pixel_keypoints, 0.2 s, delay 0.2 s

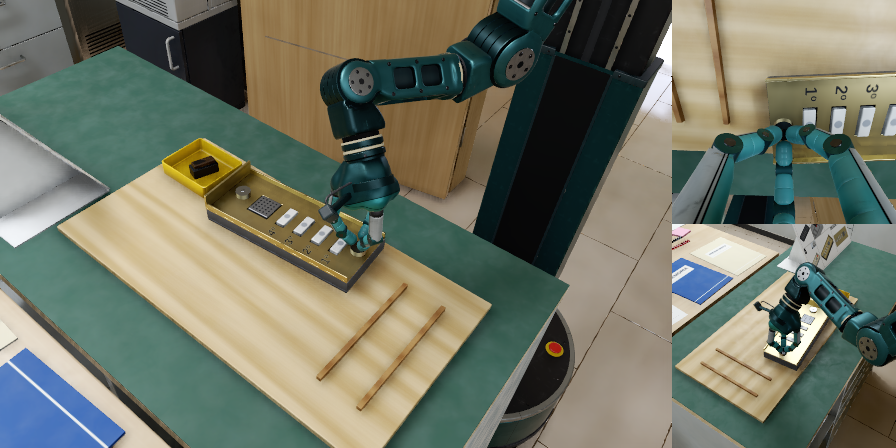R 37 21 922, -4 71 71, -41 -66 63, 6, tips 0 -12 153, 10 6 153, -10 6 153. Base. Camera 1591, 4 -71 -70

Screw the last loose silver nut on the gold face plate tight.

R526448516521540513522523515t500500500i500500500m500500500 B500500500
